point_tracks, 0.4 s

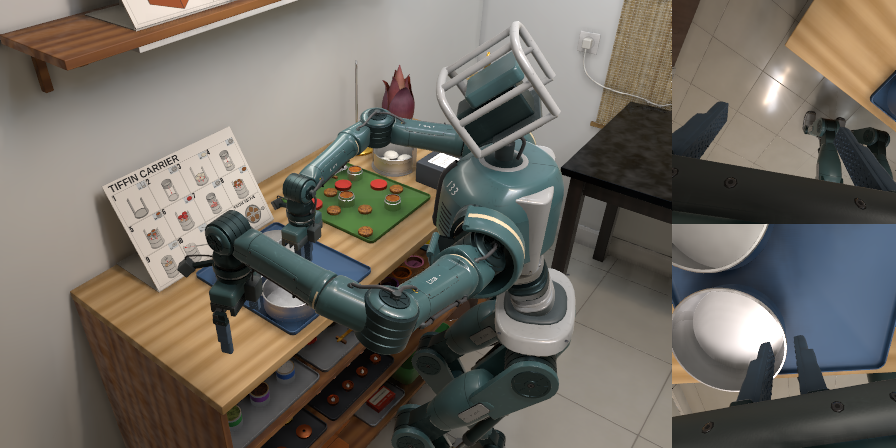R -78 90 1545, 3 82 57, 51 -51 70, 22. L -176 186 1156, 2 82 57, 30 -55 78, 110. Base. Camera 1050, -3 -82 -57
0: (300.6, 219.3, 1.476)
1: (299.0, 263.7, 1.530)
2: (308.2, 254.5, 1.560)
10: (233.3, 272.9, 1.088)
11: (254.6, 300.7, 1.207)
12: (224.9, 347.7, 1.105)
base: (0.000, 0.000, 0.000)

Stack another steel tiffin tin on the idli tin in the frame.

0: (301.1, 222.3, 1.482)
1: (299.3, 266.5, 1.536)
2: (308.5, 257.3, 1.565)
10: (233.3, 272.9, 1.088)
11: (254.6, 300.6, 1.207)
12: (225.0, 347.6, 1.105)
